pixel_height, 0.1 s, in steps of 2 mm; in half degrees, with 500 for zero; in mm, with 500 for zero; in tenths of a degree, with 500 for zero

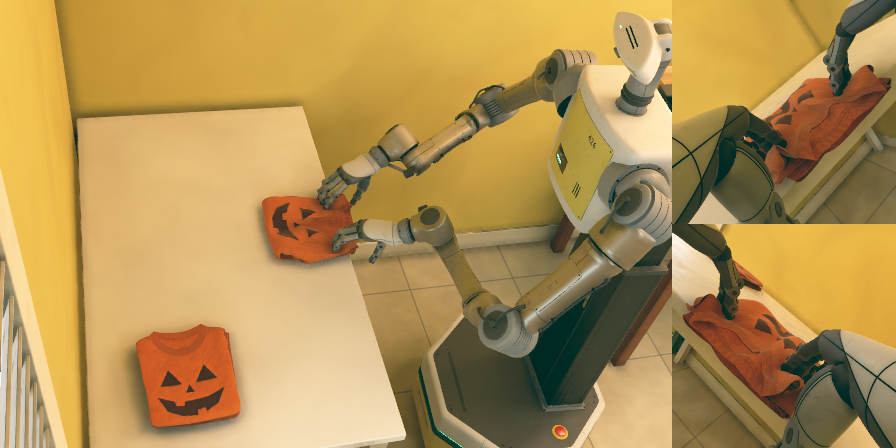R 204 1581 1572, -32 93 -19, -80 -37 -48, 92, tips 10 -3 134, 25 105 136, 7 106 135, -11 105 131. L 241 1581 1408, -38 93 4, 92 38 -9, 91, tips 10 3 134, 25 -105 136, 7 -105 135, -11 -105 132. Base. Camera 2365, 9 72 68, 99 -12 0

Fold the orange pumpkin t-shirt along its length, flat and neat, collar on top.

R340202392500500500499t500500500i500499500m500497501r500500500 L355248392500500500499t500500500i500500500m499501500r500500500 B500500500
